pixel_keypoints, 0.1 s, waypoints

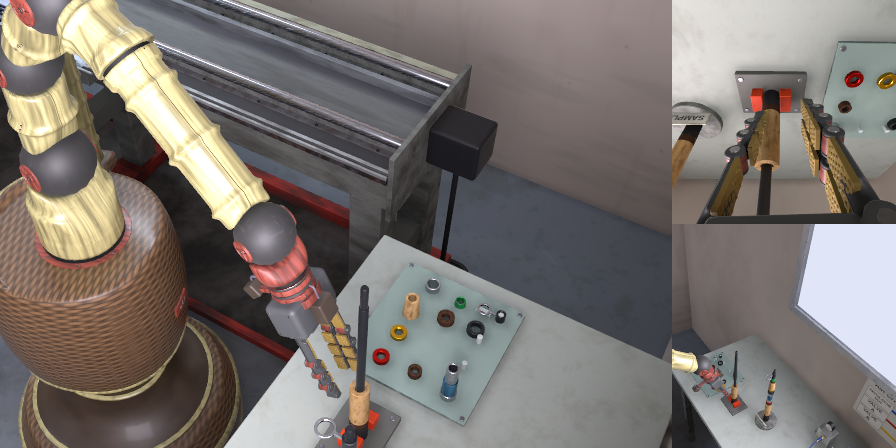R 4 221 1213, 35 75 56, 47 -65 59, 41. Camera 1166, 0 -67 -75

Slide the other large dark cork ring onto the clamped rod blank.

R531586543556679548559631550
